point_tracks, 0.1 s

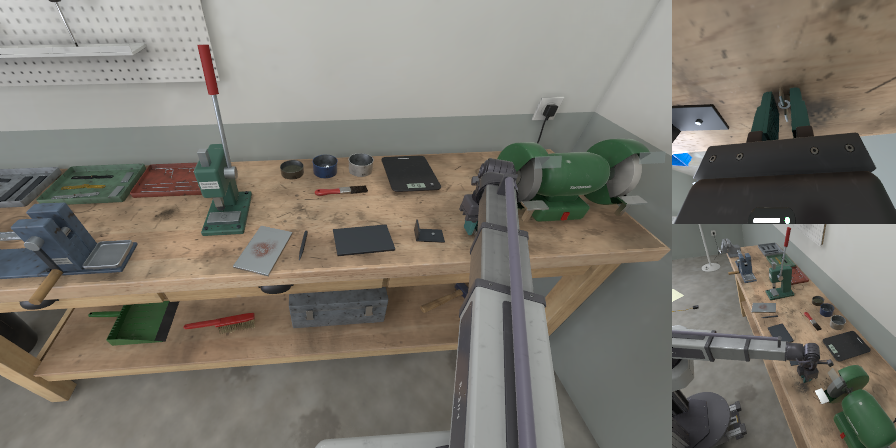R 396 10 872, 0 74 68, 100 -4 5, 18. Base. Camera 616, 0 -73 -68
0: (486.7, 193.1, 0.791)
1: (466.1, 226.8, 0.871)
2: (478.8, 226.3, 0.873)
base: (0.000, 0.000, 0.000)

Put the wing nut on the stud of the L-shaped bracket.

0: (486.7, 193.2, 0.791)
1: (469.1, 226.8, 0.872)
2: (475.9, 226.5, 0.873)
